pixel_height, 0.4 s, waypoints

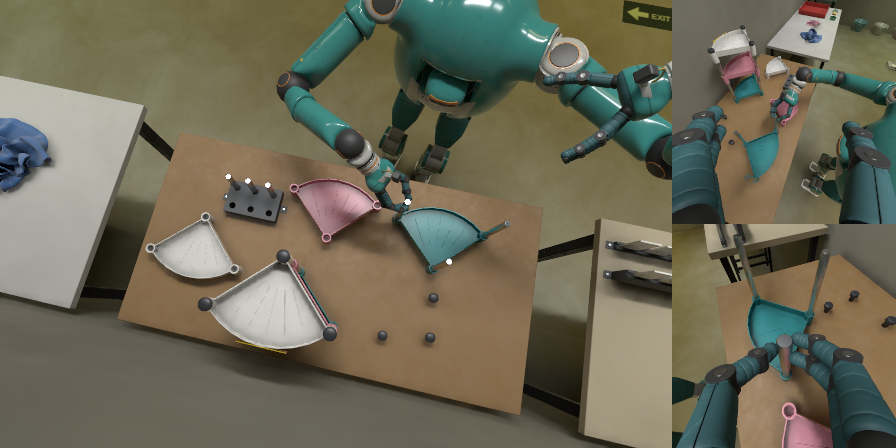R 179 1002 286, 65 63 -43, -54 -1 -84, 12, tips 0 -15 146, 12 16 148, -12 13 146. L 399 630 336, -81 58 -8, -10 0 99, 126, tips 0 75 145, 12 -74 147, -12 -74 147. Base. Camera 1208, -1 98 22, 100 1 0

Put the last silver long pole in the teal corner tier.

R404199220500500500518t500490499i500508499m500510500 L560116578 B500500500
